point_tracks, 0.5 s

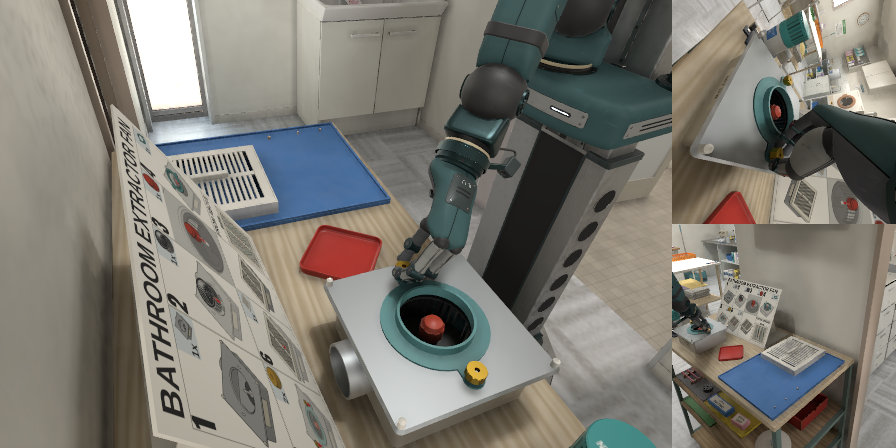R 93 53 561, -50 64 58, -8 63 -77, 15, tips 14 32 125, 21 62 125, 4 61 125. Base. Camera 496, 5 -77 -64
0: (468.6, 202.4, 0.492)
1: (405.5, 254.7, 0.575)
2: (406.7, 273.5, 0.548)
3: (0.014, 0.032, 0.125)
4: (0.021, 0.062, 0.125)
5: (0.004, 0.061, 0.125)
base: (0.000, 0.000, 0.000)

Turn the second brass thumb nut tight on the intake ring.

0: (403.3, 179.3, 0.505)
1: (408.5, 261.0, 0.568)
2: (396.9, 266.6, 0.558)
3: (0.017, 0.045, 0.120)
4: (0.021, 0.055, 0.123)
5: (0.004, 0.057, 0.123)
